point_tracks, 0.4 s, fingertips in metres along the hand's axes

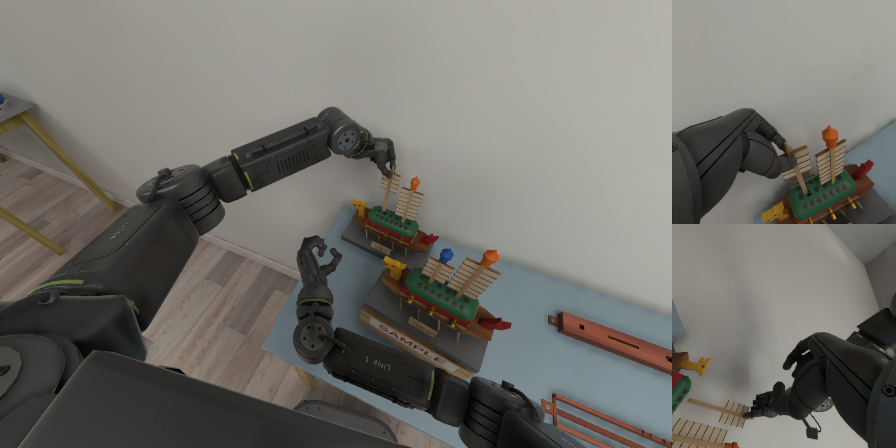R -14 41 591, 58 -60 55, -78 -60 18, 10, tips 15 23 91, 15 56 92, 5 36 62, -9 34 55, -18 33 50. L 132 -125 668, 40 68 61, -51 72 -47, 0, tips 13 -31 104, 14 -47 106, 5 -38 53, -8 -36 47, -18 -35 43. Base. Head 15 52. Camera 714, 0 -61 -79
0: (291.1, 282.2, 0.524)
1: (334.2, 246.5, 0.588)
2: (323.1, 237.8, 0.593)
3 thumb: (0.015, 0.023, 0.091)
4 index: (0.015, 0.056, 0.092)
5 middle: (0.005, 0.036, 0.062)
6 ring: (-0.009, 0.034, 0.055)
7 little: (-0.018, 0.033, 0.050)
10: (373.7, 126.9, 0.594)
11: (387.6, 173.8, 0.663)
12: (391.1, 168.6, 0.673)
13 thumb: (0.013, -0.031, 0.104)
14 index: (0.014, -0.047, 0.106)
15 middle: (0.005, -0.038, 0.053)
16 ring: (-0.008, -0.036, 0.047)
17 little: (-0.018, -0.035, 0.043)
base: (0.000, 0.000, 0.000)
head: (0.254, 0.909)

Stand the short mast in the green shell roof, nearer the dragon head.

0: (291.0, 282.2, 0.524)
1: (334.2, 246.5, 0.588)
2: (323.1, 237.8, 0.593)
7 little: (-0.017, 0.033, 0.049)
10: (374.8, 130.7, 0.598)
11: (389.0, 176.6, 0.667)
12: (392.1, 171.2, 0.677)
13 thumb: (0.013, -0.039, 0.102)
14 index: (0.015, -0.038, 0.102)
16 ring: (-0.008, -0.035, 0.047)
